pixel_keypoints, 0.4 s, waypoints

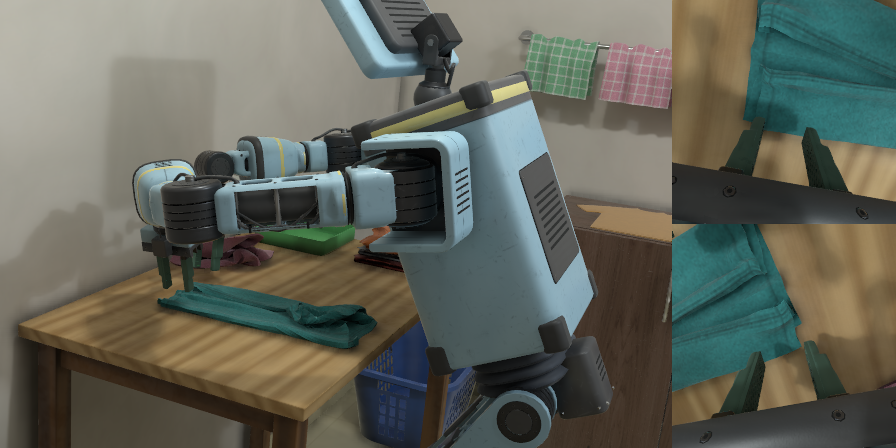R -280 85 1940, -10 99 7, -84 -12 53, 42. L -315 118 1796, 6 92 39, 92 10 -39, 40. Base. Camera 1461, 8 -96 -26

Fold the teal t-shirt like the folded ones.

R370485501378570502354565498 L323512511347596510320591511 B500500500
